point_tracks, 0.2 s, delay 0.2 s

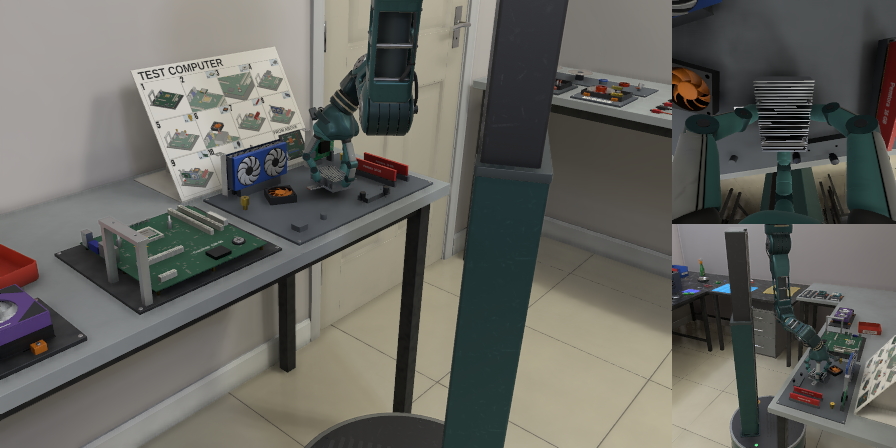R -2 -108 1473, -2 90 43, 100 -1 8, 62, tips 0 -40 152, 34 20 152, -33 19 152. Base. Camera 579, 2 -90 -43
0: (335.5, 122.5, 1.422)
1: (316.0, 174.6, 1.469)
2: (352.4, 174.4, 1.476)
3: (0.000, -0.040, 0.152)
4: (0.034, 0.020, 0.152)
5: (-0.033, 0.019, 0.152)
base: (0.000, 0.000, 0.000)

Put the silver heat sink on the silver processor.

0: (334.9, 119.3, 1.417)
1: (318.6, 171.7, 1.465)
2: (348.4, 171.5, 1.471)
3: (0.000, -0.019, 0.145)
4: (0.007, 0.004, 0.141)
5: (-0.007, 0.004, 0.141)
